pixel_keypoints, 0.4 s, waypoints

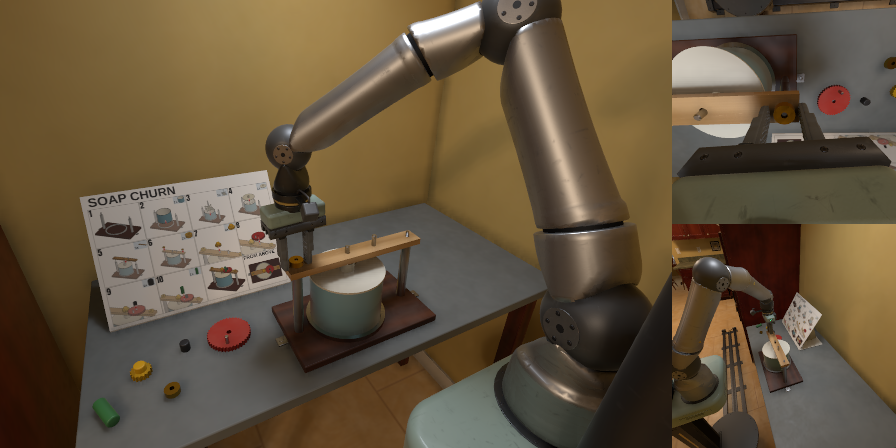R -77 70 718, 0 88 48, -86 24 -44, 38. Camera 1401, 1 -88 -47

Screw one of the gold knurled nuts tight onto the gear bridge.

R456469499469543510449563489
